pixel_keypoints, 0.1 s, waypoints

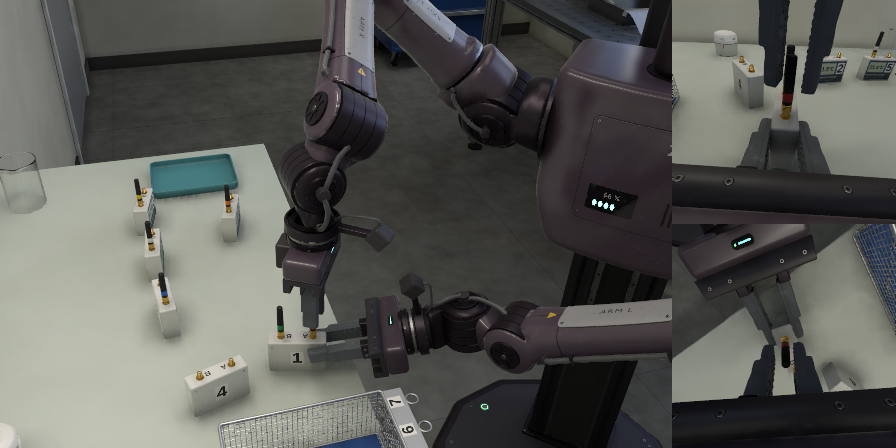R -30 118 885, -1 83 56, -24 54 -81, 18. L -26 169 917, -98 17 10, -1 -56 83, 25. Camera 692, 1 -83 -56

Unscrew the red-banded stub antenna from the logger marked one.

R476522500486620496466641504 L566658501481671490481687512
